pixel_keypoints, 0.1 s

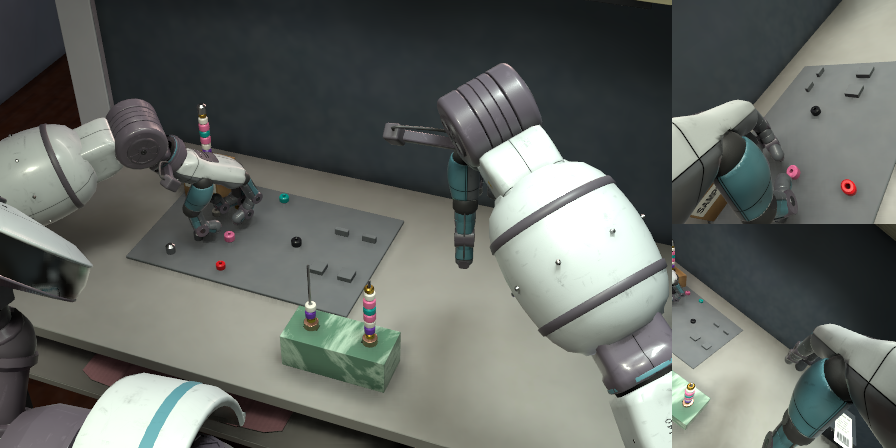R 171 -7 1249, 3 79 61, 26 -60 76, 119, tips 21 -14 152, 30 130 154, 6 130 155. L -186 4 1703, 5 79 61, -82 38 -43, 9, tips 24 -38 133, 26 -79 135, 9 -54 93. Base. Camera 1071, -3 -79 -61

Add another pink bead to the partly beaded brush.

R642368500t500500500i500500500 L382417500382510499399498500t500500500i499500500m500500500 B500500500
